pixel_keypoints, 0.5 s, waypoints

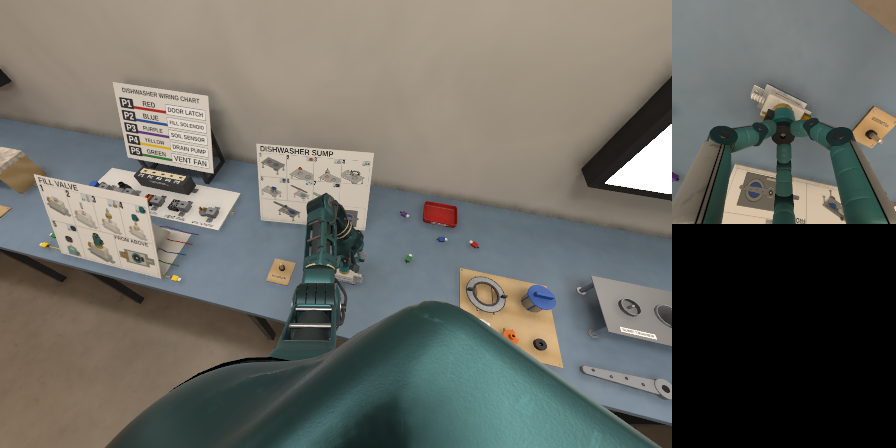R 27 115 875, -3 59 81, -96 -25 15, 19, tips 0 -19 152, 15 9 151, -15 9 152. Base. Head -49 54. Camera 1718, 0 -58 -81

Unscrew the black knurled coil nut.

R510522499513546513503560483t500531480i465479470m535478471 B500500500
